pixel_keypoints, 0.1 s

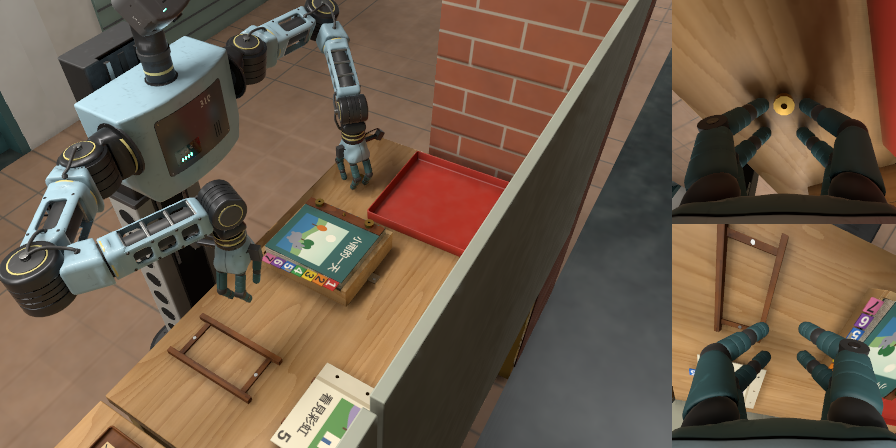R -183 122 1146, 5 70 71, 25 -70 67, 30, tips 19 -23 131, 19 23 131, -19 23 131, -19 -24 131. L 50 -124 1566, 4 70 71, 50 60 -63, 30, tips 18 23 131, 19 -23 131, -19 -23 131, -19 23 131. Base. Camera 1048, -5 -70 -71

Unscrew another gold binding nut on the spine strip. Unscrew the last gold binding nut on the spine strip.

R403519512409596510417565513t500500500i500500500m500500500r500500499 L515367491520431489513411494t500500500i500500500m500500500r500500500 B500500500
